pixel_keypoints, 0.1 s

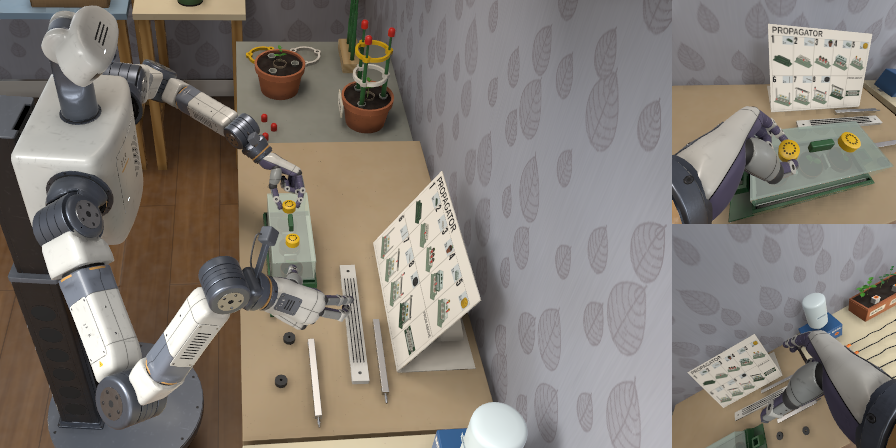R -30 114 1370, 27 -13 95, 84 52 -17, 96, tips 15 -12 123, 24 105 124, 6 106 125, -10 40 66, -21 39 60. L -120 -53 1961, 8 99 8, -98 10 -20, 18, tips 16 -22 124, 15 -66 125, 7 -45 63, -10 -42 56, -22 -41 51. Camera 2295, 7 -70 -71

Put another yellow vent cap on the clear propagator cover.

R462615500t500500500i500500500m499500500r500500500l500500500 L449399500449469501457468500t500497500i500503500m500500500r500501500l501501501
